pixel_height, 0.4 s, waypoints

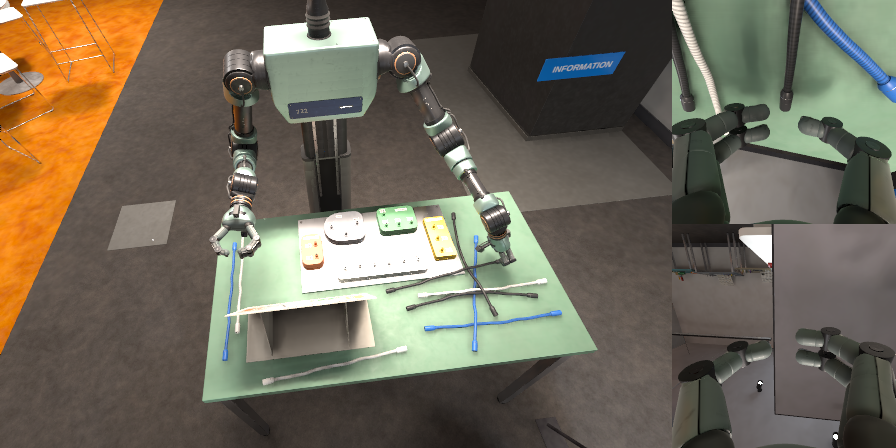R -298 783 522, 2 9 -100, 100 7 3, 23, tips 0 -21 129, 12 19 131, -12 19 131. L 555 1136 734, 37 93 1, -28 10 95, 27, tips 0 23 130, 12 -22 131, -12 -22 131. Base. Camera 1188, -3 78 62, 100 4 0

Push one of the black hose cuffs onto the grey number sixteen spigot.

R233255405500500500501t500500500i500500500m500500500 L498261004497504503500t500500501i500500500m500500500 B500500500
